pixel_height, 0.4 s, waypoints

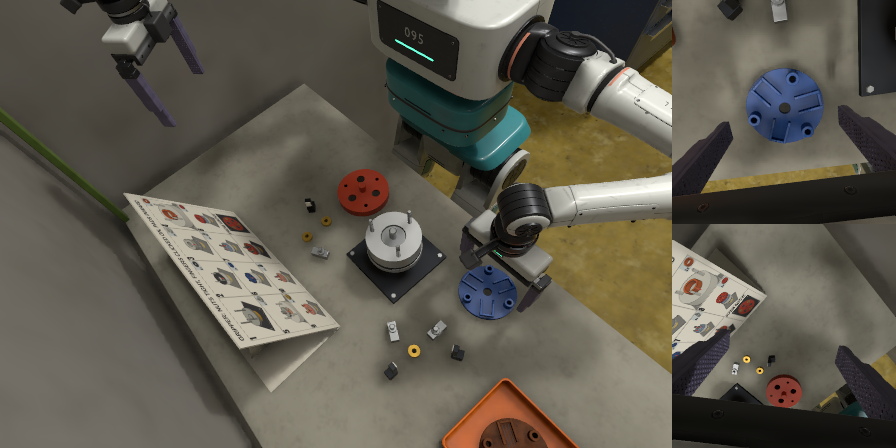R -381 504 606, 0 100 0, 23 0 97, 128. L 179 792 303, 0 100 -1, -63 1 78, 128. Base. Camera 866, -14 86 49, 99 16 0

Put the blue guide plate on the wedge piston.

R181092362 L487290014501500500500
